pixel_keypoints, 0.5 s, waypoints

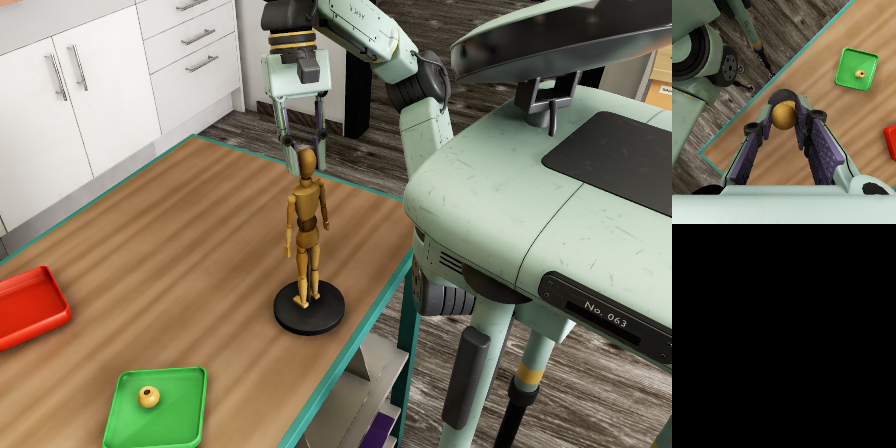R -43 -92 815, 9 94 33, -95 18 -24, 28. Base. Camera 741, 1 -78 -62

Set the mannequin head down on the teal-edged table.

R458264491482391491456398494 B500500500
